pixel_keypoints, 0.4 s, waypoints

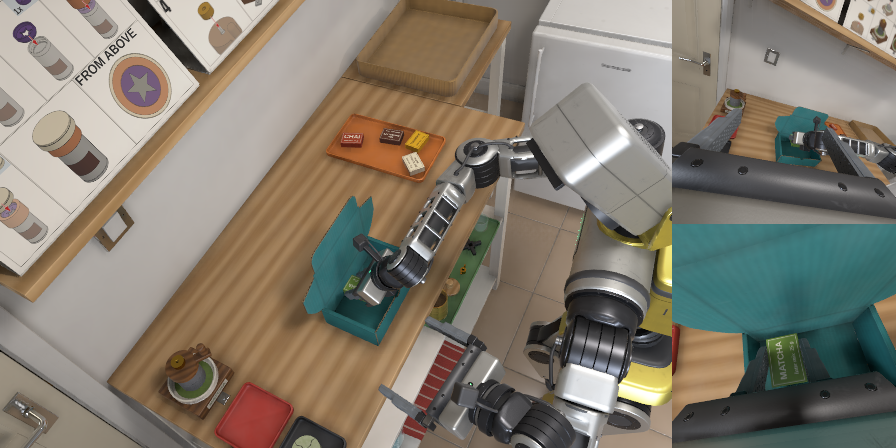R 45 134 1281, -43 25 87, 49 -74 46, 41. L 110 196 854, -68 -32 66, 59 -77 25, 110. Base. Camera 1203, -16 -59 -79

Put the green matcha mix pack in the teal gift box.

R538590546508617544519589540 L643761500 B500500500
